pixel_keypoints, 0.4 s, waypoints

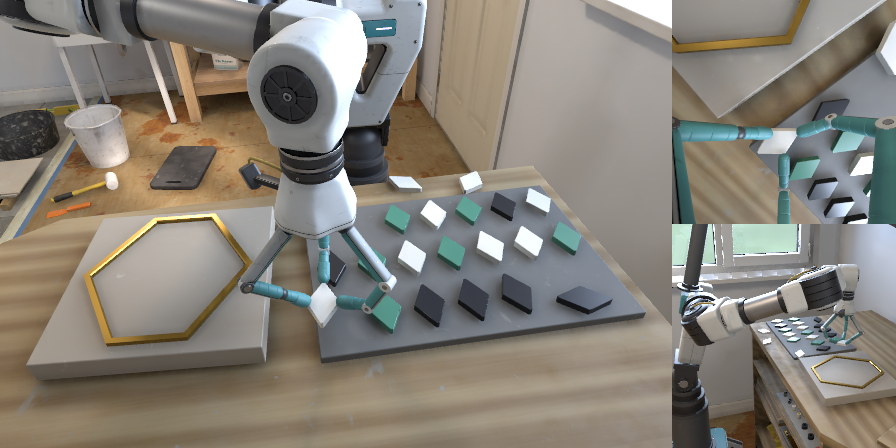R -14 104 568, 4 77 63, 87 -34 36, 36, tips 0 -23 166, 22 12 167, -22 12 167. Base. Camera 458, -5 -77 -63

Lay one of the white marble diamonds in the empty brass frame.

R340470541350592540380573532t500507497i488494494m512494494 B500500500
